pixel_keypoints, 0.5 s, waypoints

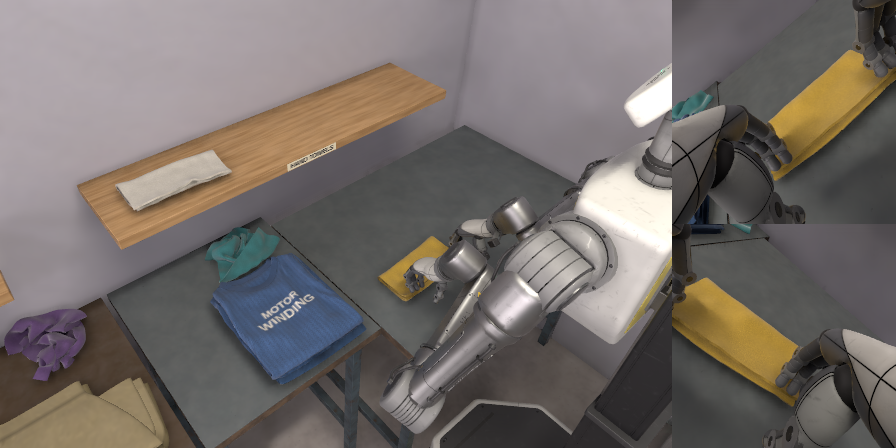R 375 94 1492, 4 77 64, -71 -43 56, 47, tips 13 19 134, 25 82 135, 7 82 135, -11 83 131. L 247 181 1397, 4 77 64, 60 49 -63, 47, tips 13 -19 134, 25 -82 135, 7 -83 135, -11 -83 132. Base. Camera 1139, 0 -74 -67

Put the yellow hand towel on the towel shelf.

R631491502633546506612526506t500500500i500500500m500498500r500499500 L590541502593599507575573507t500500500i500502500m500500500r500501500 B500500500
